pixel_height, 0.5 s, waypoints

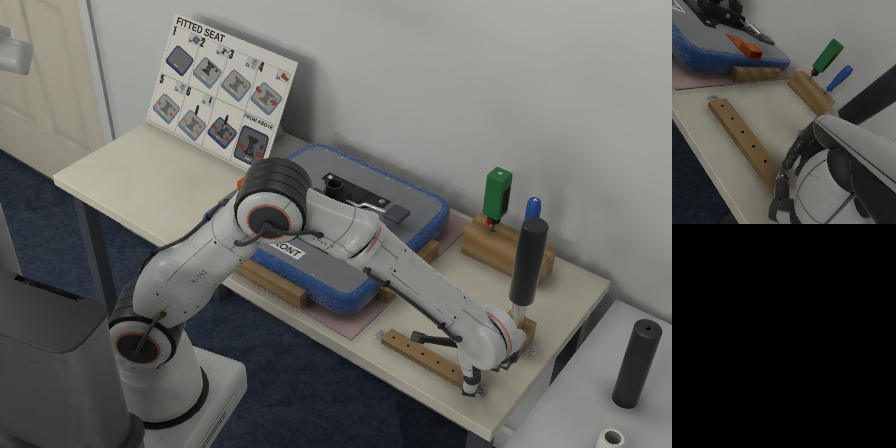R 264 1277 1087, 0 100 0, 31 0 95, 7, tips 24 46 154, 25 88 157, 9 61 105, -14 57 94, -30 56 84. Base. Camera 1298, 0 64 77, 100 0 0

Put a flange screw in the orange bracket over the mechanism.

R471379015499500499500t500500500i500499500m499500500r500500500l500500500 B500500500
